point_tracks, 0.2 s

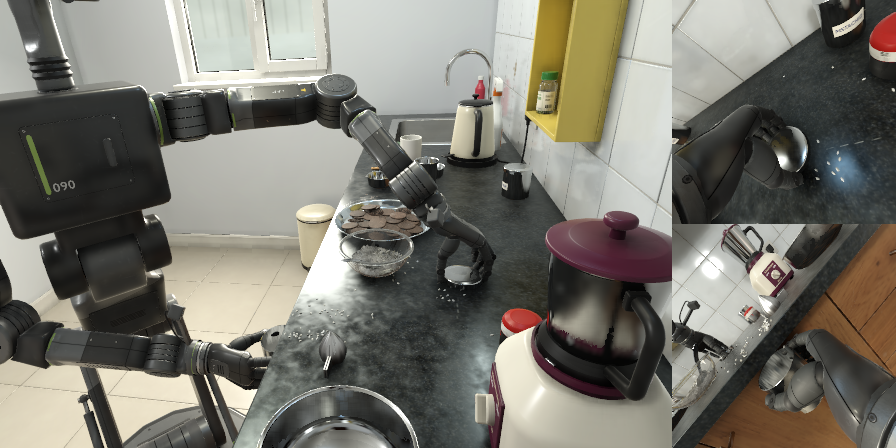R -103 233 832, 84 -20 50, 54 32 -78, 68, tips 16 6 125, 20 88 125, 4 89 125, -13 89 122, -28 89 109. L 261 105 881, 5 91 40, -100 6 -1, 72, tips 15 -2 124, 22 -89 125, 4 -89 125, -13 -82 121, -28 -84 109. Camera 1410, -6 -90 -42
0: (221.3, 366.1, 0.771)
1: (272.0, 331.7, 0.866)
2: (292.2, 356.3, 0.798)
3: (0.016, 0.006, 0.125)
4: (0.020, 0.088, 0.125)
5: (0.004, 0.089, 0.125)
6: (-0.013, 0.089, 0.122)
7: (-0.028, 0.089, 0.109)
10: (466.4, 220.5, 0.832)
11: (440.0, 275.6, 0.880)
12: (484.4, 272.7, 0.881)
13: (0.015, -0.002, 0.124)
14: (0.022, -0.089, 0.125)
15: (0.004, -0.089, 0.125)
16: (-0.013, -0.082, 0.121)
17: (-0.028, -0.084, 0.109)

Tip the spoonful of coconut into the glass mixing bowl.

0: (221.1, 366.1, 0.771)
1: (273.4, 333.7, 0.860)
2: (290.2, 354.1, 0.803)
3: (0.015, 0.028, 0.123)
4: (0.020, 0.077, 0.125)
5: (0.004, 0.083, 0.124)
6: (-0.013, 0.086, 0.122)
7: (-0.028, 0.090, 0.109)
10: (452.4, 226.0, 0.813)
11: (429.7, 281.7, 0.861)
12: (467.9, 279.3, 0.862)
13: (0.016, -0.034, 0.122)
14: (0.021, -0.071, 0.124)
15: (0.004, -0.080, 0.125)
16: (-0.013, -0.079, 0.121)
